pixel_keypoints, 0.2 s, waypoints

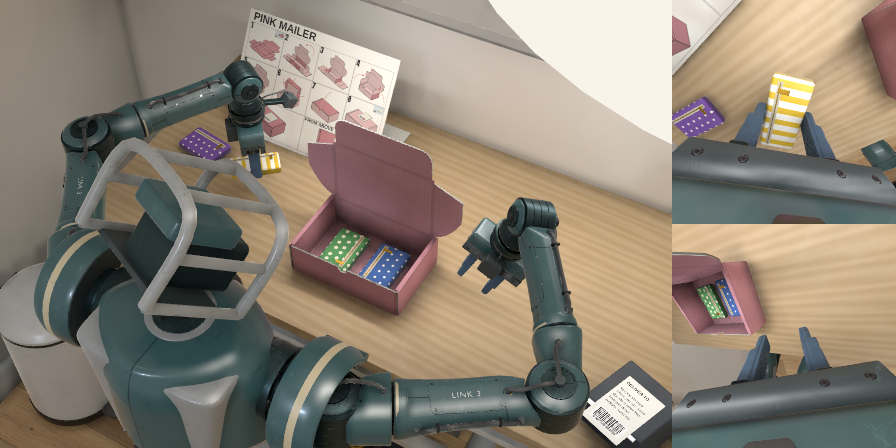R 240 91 1838, -31 48 82, 80 60 -5, 40. L -160 -122 2122, 5 66 75, 16 73 -66, 47. Base. Camera 2340, -5 -67 -74

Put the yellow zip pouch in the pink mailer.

R669530500 L413355486427435488412409484 B500500500
